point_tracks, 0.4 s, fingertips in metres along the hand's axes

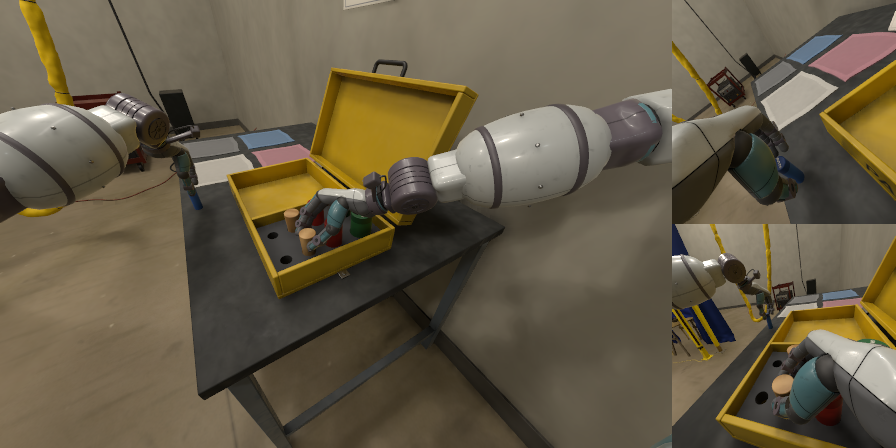R -64 29 536, -60 77 20, -51 -57 65, 30, tips 22 31 153, 30 82 154, 6 82 155. L -460 -124 729, 0 79 62, 43 56 -71, 49, tips 21 -24 153, 30 -93 155, 5 -93 154. Base. Head -22 38. Camera 441, 0 -79 -62
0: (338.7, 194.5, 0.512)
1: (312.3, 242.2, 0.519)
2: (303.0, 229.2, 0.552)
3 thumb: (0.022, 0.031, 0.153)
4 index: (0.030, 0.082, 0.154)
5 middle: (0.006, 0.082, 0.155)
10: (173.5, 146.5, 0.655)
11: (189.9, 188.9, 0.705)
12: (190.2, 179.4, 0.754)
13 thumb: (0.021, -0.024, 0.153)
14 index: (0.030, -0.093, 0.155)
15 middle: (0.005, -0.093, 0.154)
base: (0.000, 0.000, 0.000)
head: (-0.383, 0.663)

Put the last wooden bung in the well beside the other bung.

0: (338.7, 197.9, 0.518)
1: (311.1, 242.9, 0.531)
2: (304.6, 233.7, 0.554)
3 thumb: (0.023, 0.054, 0.146)
4 index: (0.030, 0.068, 0.151)
5 middle: (0.007, 0.073, 0.152)
